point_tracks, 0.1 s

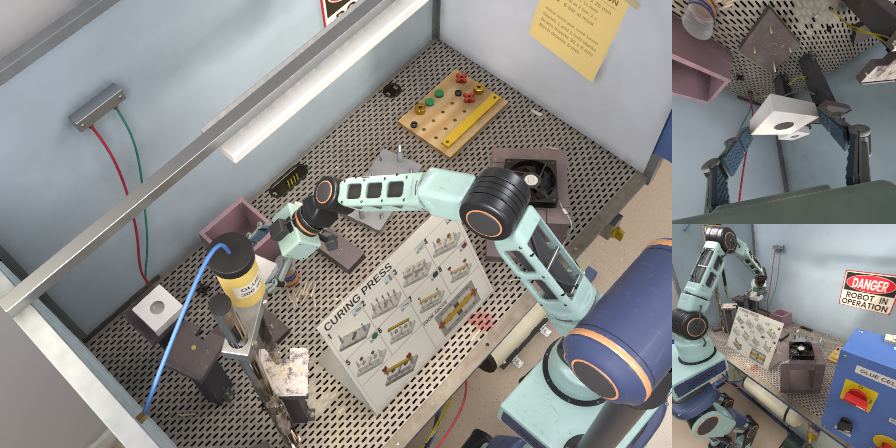R -176 99 1644, -63 55 55, 27 82 -51, 111. Base. Camera 1746, -9 -51 -86
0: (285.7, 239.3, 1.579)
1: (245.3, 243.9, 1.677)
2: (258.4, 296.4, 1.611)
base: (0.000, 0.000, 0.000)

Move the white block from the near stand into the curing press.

0: (302.9, 223.4, 1.607)
1: (262.8, 230.2, 1.704)
2: (274.8, 277.6, 1.642)
